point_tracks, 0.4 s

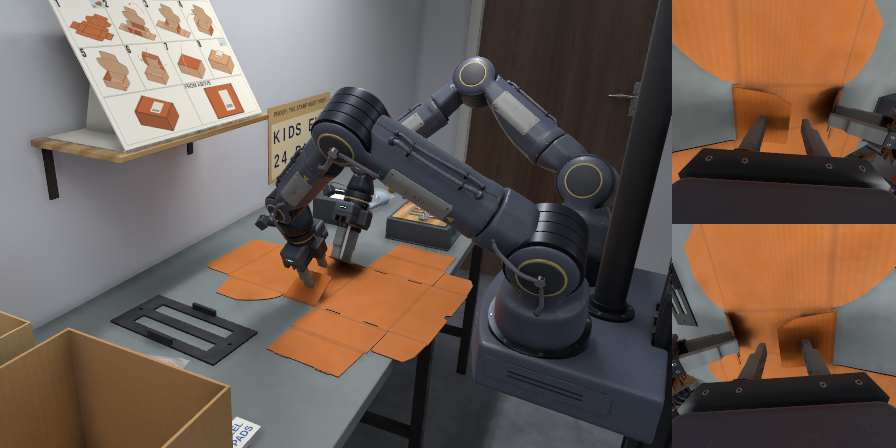R 13 73 1355, -27 96 -5, 44 17 88, 50. L -45 107 1260, 21 68 70, 47 -70 54, 50. Base. Camera 613, 3 -93 -37
0: (354.2, 205.1, 1.361)
1: (334.1, 251.8, 1.324)
2: (346.9, 255.5, 1.386)
10: (300.6, 235.2, 1.176)
11: (322.0, 259.8, 1.279)
12: (306.7, 283.3, 1.242)
base: (0.000, 0.000, 0.000)

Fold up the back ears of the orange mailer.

0: (354.1, 212.8, 1.367)
1: (333.5, 258.7, 1.327)
2: (345.9, 263.0, 1.388)
10: (301.0, 243.7, 1.184)
11: (322.8, 265.8, 1.289)
12: (307.7, 289.9, 1.253)
